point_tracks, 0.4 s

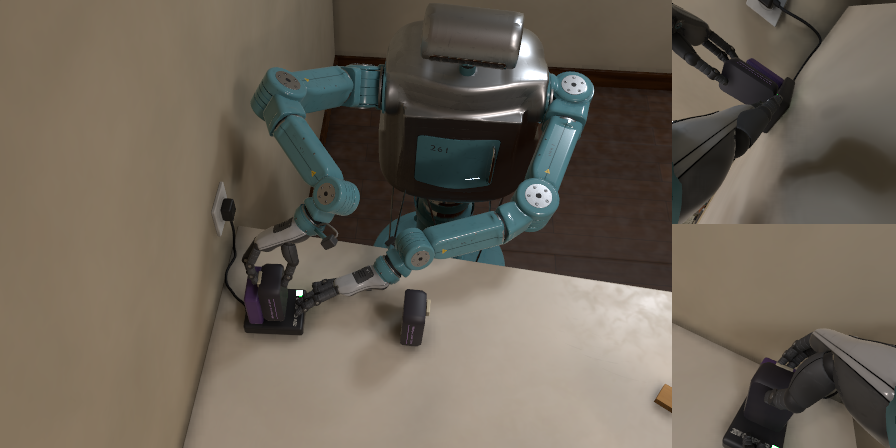R -129 108 1451, -13 86 49, -99 -15 0, 41, tips 15 20 124, 21 75 125, 5 76 125. L 8 194 1588, -28 80 54, 91 4 42, 30, tips 56 -104 75, 27 -145 95, 5 -153 103. Camera 2321, -3 -60 -80
0: (275.0, 225.3, 1.392)
1: (284.6, 280.1, 1.451)
2: (254.1, 275.3, 1.451)
3: (0.015, 0.020, 0.124)
4: (0.021, 0.075, 0.125)
5: (0.005, 0.076, 0.125)
10: (355.1, 270.4, 1.524)
11: (349.2, 312.6, 1.599)
12: (328.2, 313.0, 1.578)
13: (0.056, -0.104, 0.075)
14: (0.027, -0.145, 0.095)
15: (0.005, -0.153, 0.103)

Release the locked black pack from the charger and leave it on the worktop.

0: (274.0, 220.8, 1.380)
1: (279.4, 275.9, 1.438)
2: (256.2, 272.2, 1.437)
3: (0.020, 0.064, 0.106)
4: (0.021, 0.049, 0.118)
5: (0.004, 0.062, 0.121)
10: (353.0, 275.9, 1.541)
11: (349.5, 317.4, 1.614)
12: (334.6, 318.5, 1.602)
14: (0.034, -0.115, 0.118)
15: (0.005, -0.143, 0.112)
